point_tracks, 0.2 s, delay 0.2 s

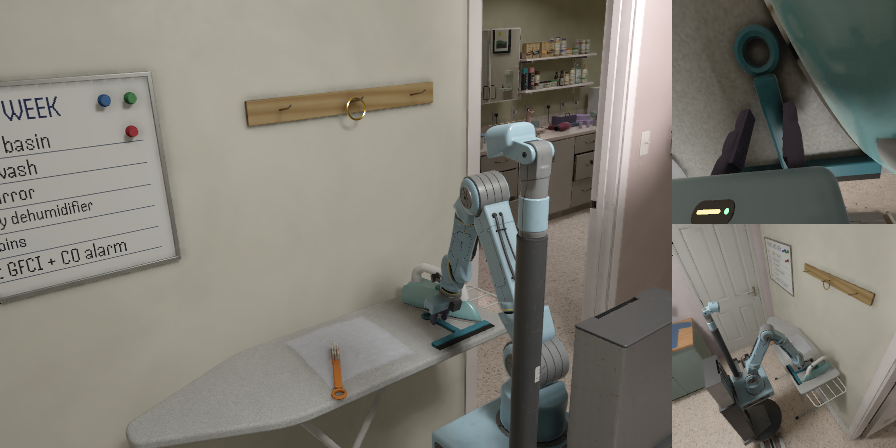R 333 289 1652, -10 83 54, 86 -20 47, 33. Camera 1688, -7 -95 -30
0: (450.4, 286.2, 1.587)
1: (435.4, 318.4, 1.639)
2: (448.4, 313.5, 1.664)

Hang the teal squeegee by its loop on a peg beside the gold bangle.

0: (450.5, 289.6, 1.589)
1: (435.5, 321.6, 1.642)
2: (448.4, 316.7, 1.667)
